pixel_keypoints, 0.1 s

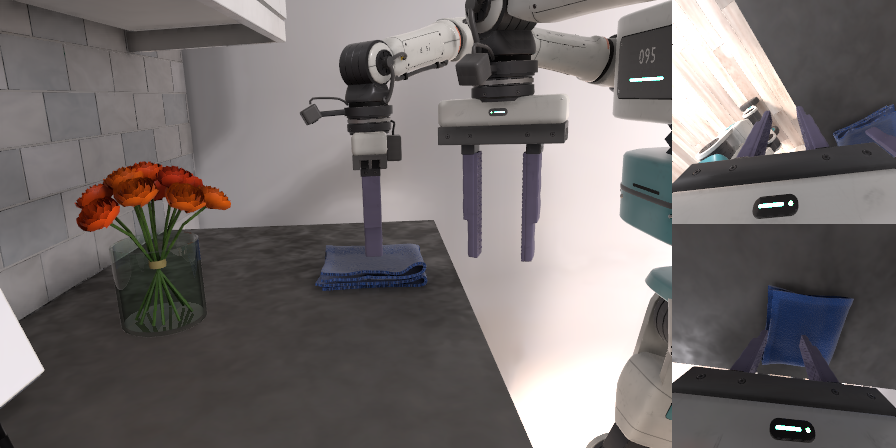R 58 27 813, 6 97 23, 8 -23 97, 60. L 187 26 609, 6 97 23, -89 -5 45, 46. Camera 276, -6 -97 -23

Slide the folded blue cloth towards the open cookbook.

R532390490537520489537500490 L664374500
